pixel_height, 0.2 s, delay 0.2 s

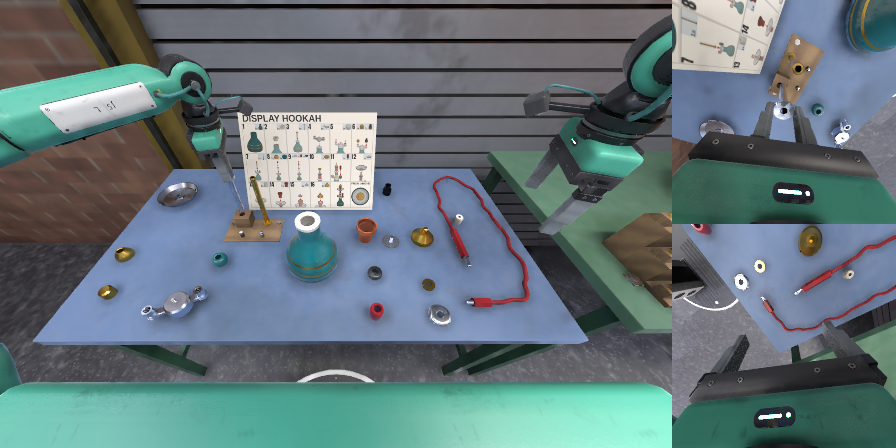R 355 263 286, 0 100 0, 34 0 94, 110. L -280 340 480, 1 100 0, 25 0 -97, 29. Base. Head 0 48. Camera 544, 0 75 67, 100 0 0

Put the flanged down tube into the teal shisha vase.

R541201281 L237158266500500500490 B500500500
